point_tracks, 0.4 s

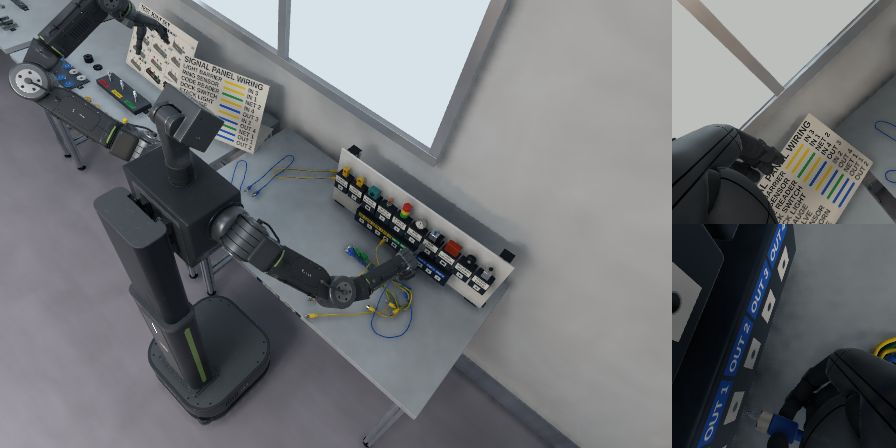R 251 146 1616, -15 -29 94, 43 84 33, 3, tips 14 27 91, 16 49 92, 5 38 53, -9 36 47, -18 35 43. L -559 -543 1330, -13 60 79, -65 55 -52, 81, tips 13 10 103, 18 -89 104, 3 -90 105, -11 -90 102, -24 -88 86. Base. Camera 1390, 13 -60 -79
0: (413.2, 275.5, 1.503)
1: (401.6, 259.8, 1.612)
2: (403.9, 264.9, 1.620)
3: (0.014, 0.027, 0.091)
4: (0.016, 0.049, 0.092)
5: (0.005, 0.038, 0.053)
6: (-0.009, 0.036, 0.047)
7: (-0.018, 0.035, 0.043)
10: (143.0, 6.0, 1.235)
11: (137.1, 50.7, 1.304)
12: (165.9, 39.5, 1.356)
13: (0.013, 0.010, 0.103)
14: (0.018, -0.089, 0.104)
15: (0.003, -0.090, 0.105)
16: (-0.011, -0.090, 0.102)
17: (-0.024, -0.088, 0.086)
base: (0.000, 0.000, 0.000)

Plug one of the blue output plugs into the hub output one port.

0: (413.2, 275.5, 1.503)
1: (401.7, 260.1, 1.613)
2: (403.8, 264.5, 1.619)
3: (0.015, 0.034, 0.088)
4: (0.016, 0.043, 0.089)
